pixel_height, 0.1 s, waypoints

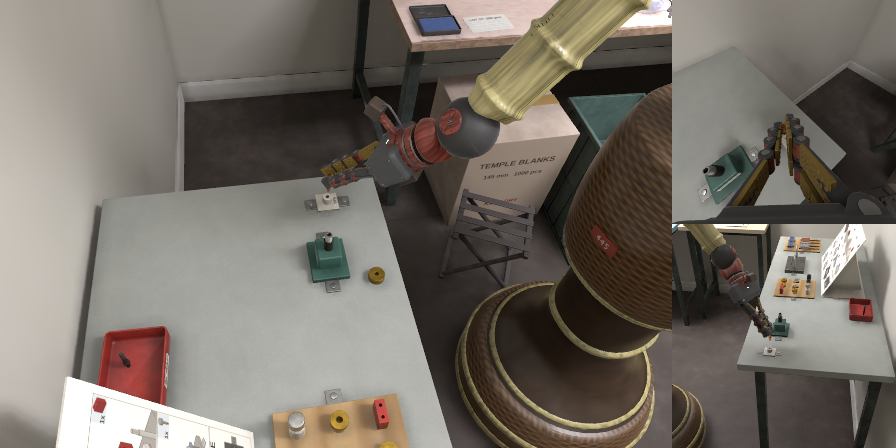R 20 663 622, -63 71 31, 46 1 89, 5. Camera 748, 3 79 62, 100 -4 0

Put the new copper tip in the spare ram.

R334200119500492500495
